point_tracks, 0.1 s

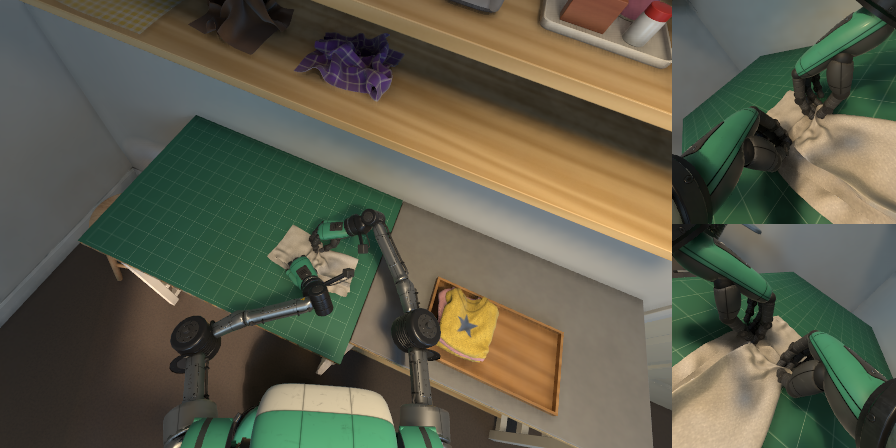R -49 85 1086, -30 60 74, -95 -26 -17, 0, tips 16 46 120, 21 59 125, 4 60 124, -12 57 120, -27 58 109. L -93 147 1047, -5 24 97, 56 81 -17, 0, tips 16 -51 118, 21 -57 125, 4 -57 123, -12 -62 120, -27 -57 109. Base. Camera 1007, 12 -48 -87
0: (330.8, 227.2, 0.998)
1: (323.0, 249.6, 1.088)
2: (317.2, 248.1, 1.085)
3: (0.016, 0.046, 0.120)
4: (0.021, 0.059, 0.125)
5: (0.004, 0.060, 0.124)
6: (-0.012, 0.057, 0.120)
7: (-0.027, 0.058, 0.109)
10: (304.1, 264.9, 0.931)
11: (307.3, 272.0, 1.045)
12: (303.9, 266.7, 1.049)
13: (0.016, -0.051, 0.118)
14: (0.021, -0.057, 0.125)
15: (0.004, -0.057, 0.123)
16: (-0.012, -0.062, 0.120)
17: (-0.027, -0.057, 0.109)
base: (0.000, 0.000, 0.000)

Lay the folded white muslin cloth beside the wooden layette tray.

0: (331.1, 227.4, 1.002)
1: (323.5, 249.9, 1.092)
2: (317.7, 248.3, 1.089)
3: (0.017, 0.059, 0.114)
4: (0.021, 0.047, 0.121)
5: (0.004, 0.055, 0.122)
10: (304.1, 264.9, 0.934)
11: (307.3, 272.3, 1.048)
12: (303.9, 267.0, 1.052)
13: (0.018, -0.060, 0.114)
14: (0.020, -0.046, 0.121)
15: (0.005, -0.053, 0.122)
16: (-0.013, -0.062, 0.121)
17: (-0.027, -0.056, 0.109)
